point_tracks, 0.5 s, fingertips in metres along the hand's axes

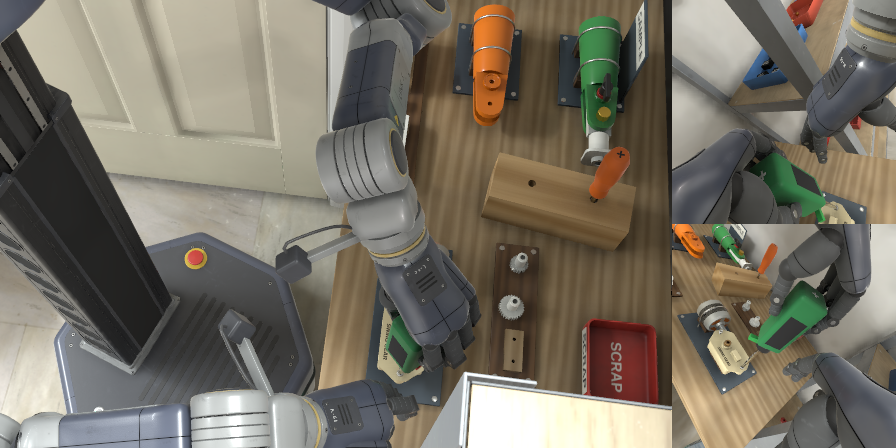R 14 215 929, 0 41 91, 95 -28 13, 96, tips 15 -12 123, 24 105 124, 6 106 125, -10 40 66, -21 39 60. L 82 118 910, 0 40 92, -61 -72 32, 36, tips 14 -23 124, 21 -74 126, 4 -75 126, -12 -67 122, -28 -69 109. Base. Camera 1935, 1 -41 -91
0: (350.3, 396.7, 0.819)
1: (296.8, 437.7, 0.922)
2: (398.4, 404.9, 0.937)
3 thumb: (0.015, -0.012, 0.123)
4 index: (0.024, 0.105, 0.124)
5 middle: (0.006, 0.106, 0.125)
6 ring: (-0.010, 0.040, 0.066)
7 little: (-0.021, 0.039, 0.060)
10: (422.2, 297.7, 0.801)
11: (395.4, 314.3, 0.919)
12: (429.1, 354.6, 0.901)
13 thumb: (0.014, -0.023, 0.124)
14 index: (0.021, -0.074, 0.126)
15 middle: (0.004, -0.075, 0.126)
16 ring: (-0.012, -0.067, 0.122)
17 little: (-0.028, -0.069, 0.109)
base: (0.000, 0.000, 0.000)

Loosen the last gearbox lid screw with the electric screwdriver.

0: (350.5, 396.7, 0.819)
1: (296.8, 437.8, 0.921)
2: (398.4, 404.9, 0.936)
4 index: (0.024, 0.106, 0.124)
5 middle: (0.005, 0.106, 0.125)
10: (421.3, 300.1, 0.806)
11: (398.4, 320.5, 0.923)
12: (423.1, 350.2, 0.910)
13 thumb: (0.018, -0.052, 0.114)
14 index: (0.020, -0.054, 0.120)
15 middle: (0.004, -0.064, 0.123)
